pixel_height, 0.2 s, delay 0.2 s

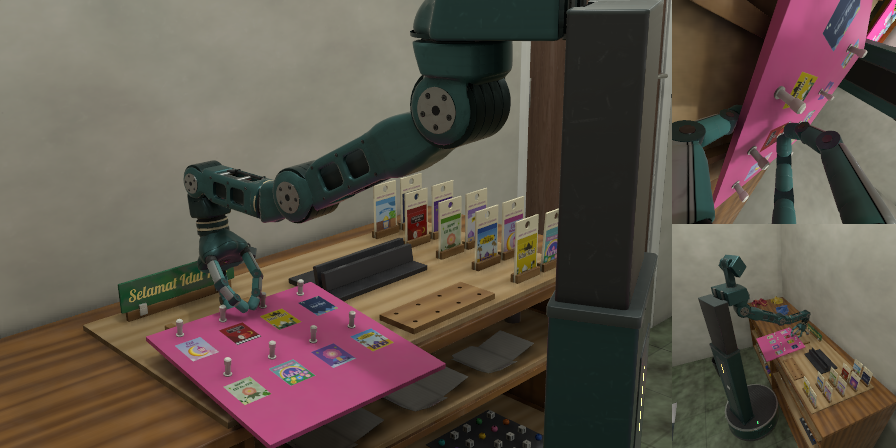R -185 593 1401, 42 66 -63, 36 -75 -55, 33, tips 0 -56 152, 8 4 153, -8 5 153. Base. Camera 676, -1 30 95, 100 4 0

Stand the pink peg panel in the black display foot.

R245303083500500500480t500531502i499500500m501500500
